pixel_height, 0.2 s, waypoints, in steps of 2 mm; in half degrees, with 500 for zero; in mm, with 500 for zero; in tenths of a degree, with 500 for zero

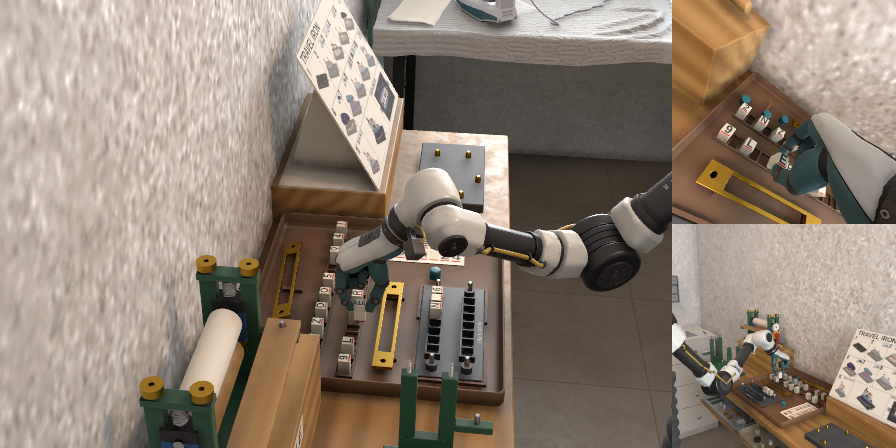R 32 937 1232, 0 100 0, -99 0 14, 5, tips 15 33 124, 16 61 125, 7 44 66, -10 41 59, -21 40 54. Base. Camera 1874, 0 54 84, 100 1 0

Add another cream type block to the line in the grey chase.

R382295475500500500495t501511496i502489496m500500497r500501498l500501498
